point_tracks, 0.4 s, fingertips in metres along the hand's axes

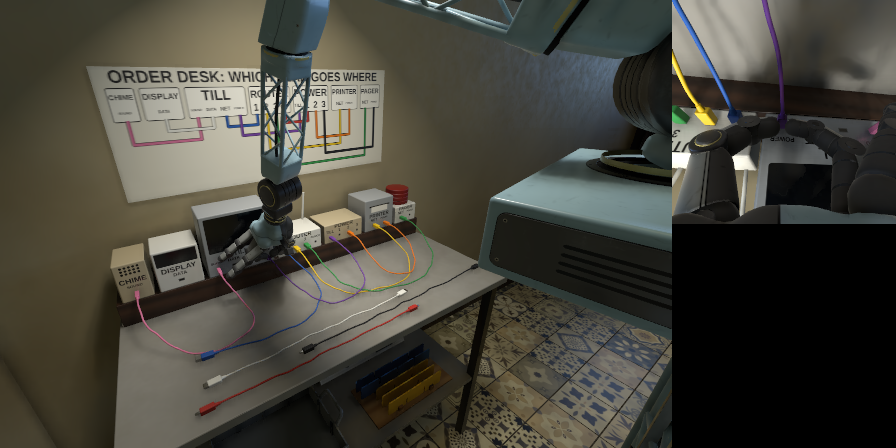R -210 99 947, -26 66 70, -82 23 -53, 5, tips 0 -17 159, 30 125 157, 0 11 161, -30 128 154. Base. Camera 1366, -2 -92 -40
0: (271.4, 230.2, 0.862)
1: (270.6, 254.0, 0.953)
2: (262.9, 256.4, 0.940)
3 thumb: (0.000, -0.017, 0.159)
4 index: (0.030, 0.125, 0.157)
5 middle: (0.000, 0.011, 0.161)
6 ring: (-0.030, 0.128, 0.154)
base: (0.000, 0.000, 0.000)

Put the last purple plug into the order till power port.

0: (274.9, 227.1, 0.831)
1: (275.0, 251.7, 0.924)
2: (264.2, 255.1, 0.906)
3 thumb: (0.000, -0.023, 0.159)
5 middle: (0.000, 0.018, 0.161)
6 ring: (-0.030, 0.126, 0.156)
